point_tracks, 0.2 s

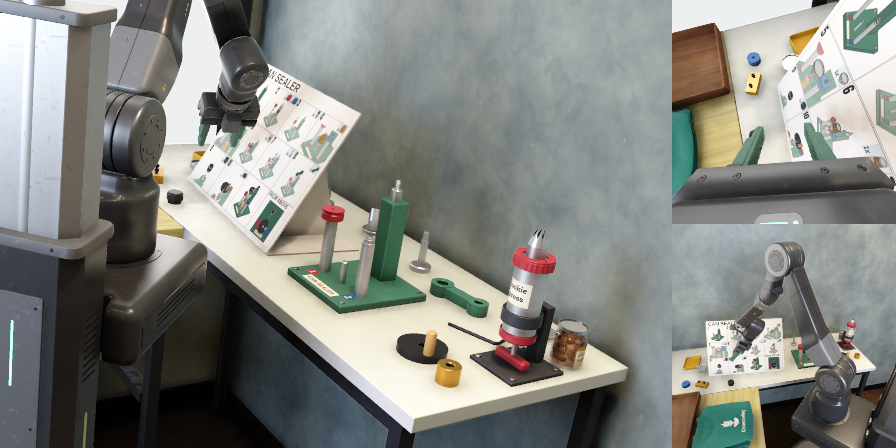R -240 -172 1919, -32 54 78, 92 0 38, 56. Base. Camera 642, 14 -93 -33
0: (230.8, 100.4, 1.826)
1: (198.5, 137.8, 1.905)
2: (234.9, 139.2, 1.934)
base: (0.000, 0.000, 0.000)

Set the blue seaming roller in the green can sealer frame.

0: (218.2, 103.0, 1.871)
1: (185.3, 139.4, 1.946)
2: (220.4, 139.9, 1.979)
